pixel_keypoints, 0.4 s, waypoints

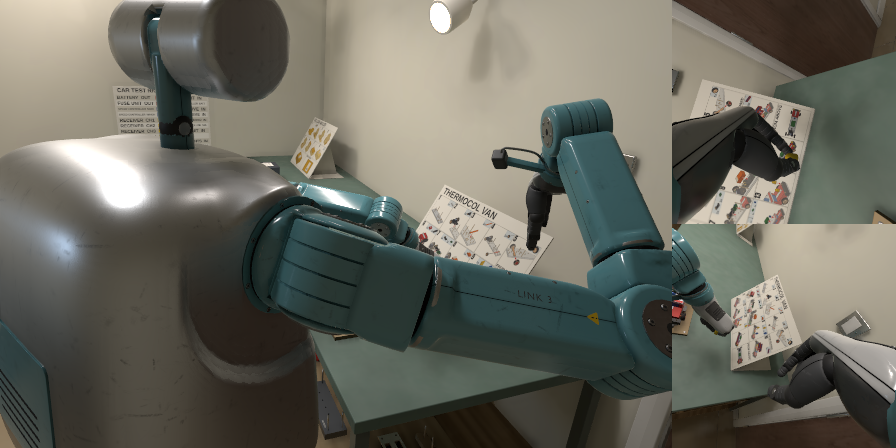R 325 23 742, -4 93 35, 38 -31 87, 8, tips 16 30 124, 15 63 125, 7 44 75. L 202 156 1002, 2 76 65, -99 -9 14, 2, tips 16 -34 125, 16 -57 126, 6 -44 67. Base. Camera 600, 4 -94 -35

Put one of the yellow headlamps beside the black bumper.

R709414500694523503694516497t500500500i500501500m500500500 L594545500585601500592603501t501494499i501505499m500500500 B495462549
